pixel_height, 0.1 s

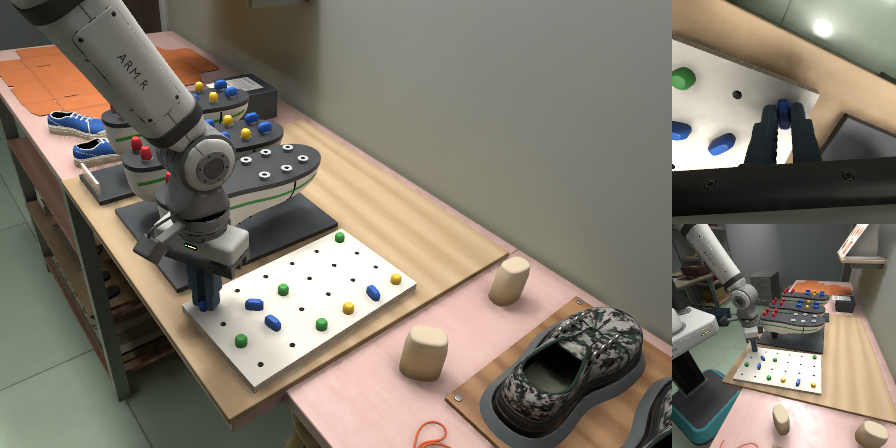R -133 514 514, -1 100 -1, -93 0 36, 11. Camera 558, 5 59 81, 100 -9 0

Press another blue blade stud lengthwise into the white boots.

R205281069500504500489
